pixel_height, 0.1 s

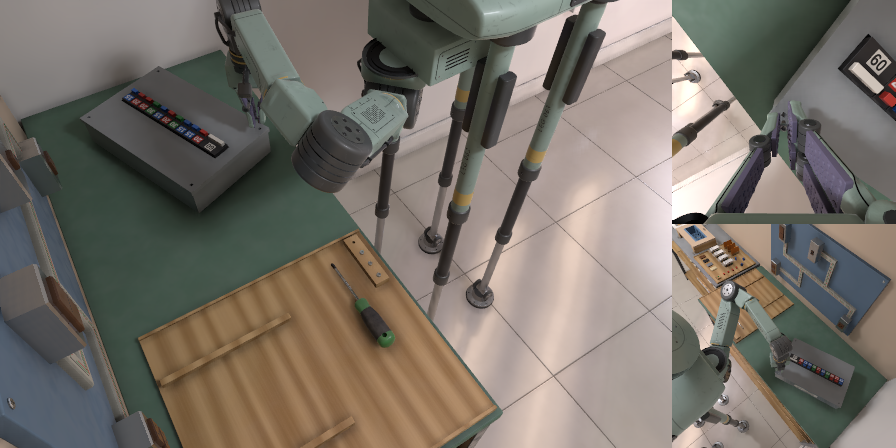R -179 802 894, 0 100 0, -100 0 1, 8. Base. Camera 923, -1 80 60, 100 1 0

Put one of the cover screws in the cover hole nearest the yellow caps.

R256117115500500500493
